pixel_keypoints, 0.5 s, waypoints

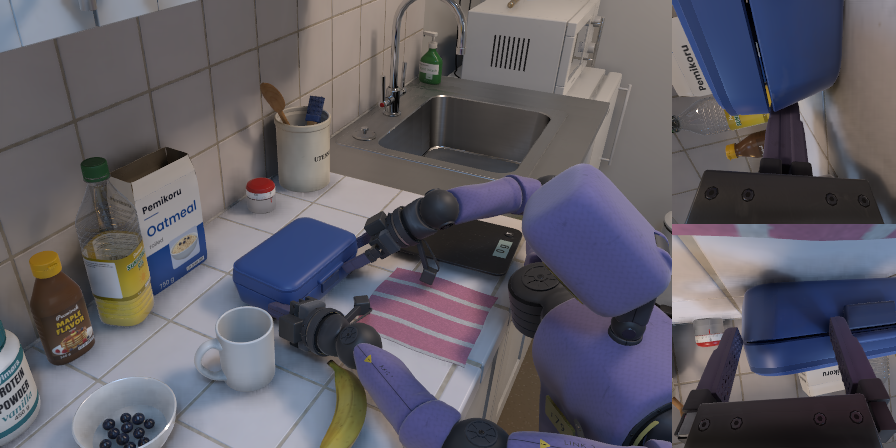R 34 53 1068, -76 44 48, -24 50 -83, 68. L -94 136 948, -70 -18 69, -3 97 22, 0. Camera 647, 0 -85 -52

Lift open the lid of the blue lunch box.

R572502501520528496509562492 L499657507448632511448611510
